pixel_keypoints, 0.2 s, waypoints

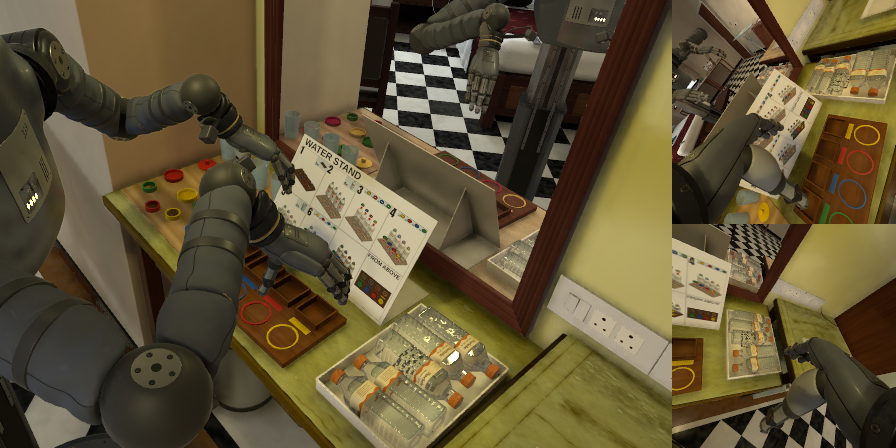R -53 99 889, -8 78 62, 99 -1 13, 96, tips 15 -12 123, 21 106 124, 4 106 125, -13 107 122, -28 104 102. L -156 -74 1166, -8 78 62, -99 1 -13, 96, tips 15 12 123, 21 -106 124, 4 -106 125, -13 -107 122, -28 -104 102. Base. Camera 966, 7 -78 -62

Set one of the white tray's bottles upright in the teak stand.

R469504499428595499502592499 L423367500 B505500572
